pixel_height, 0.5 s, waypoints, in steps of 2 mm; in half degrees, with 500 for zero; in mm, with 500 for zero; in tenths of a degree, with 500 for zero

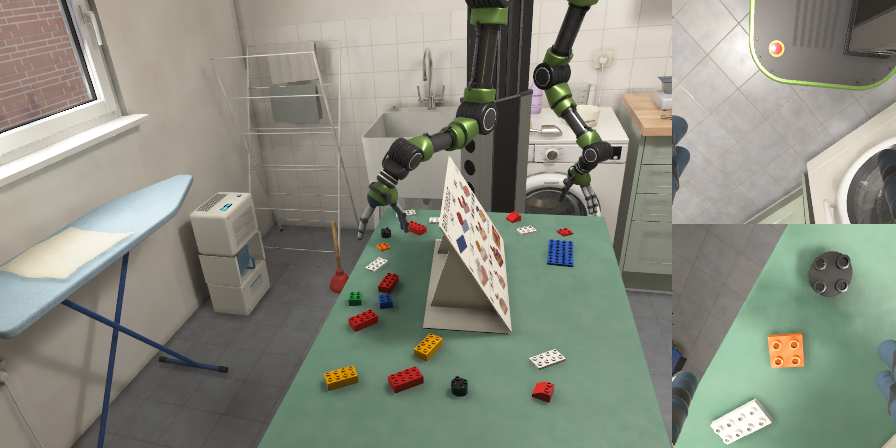R 63 689 1314, -7 100 -2, 94 7 34, 126, tips 0 -71 147, 12 72 147, -12 72 147. L 849 905 1793, 1 100 -4, -44 4 90, 126, tips 0 75 145, 12 -74 147, -12 -74 147. Base. Camera 1627, -5 44 89, 99 11 0

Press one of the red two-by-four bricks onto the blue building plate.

R383226471498527499480t500508499i500488500m500489500 L576203361i500500500m500500500 B500500500
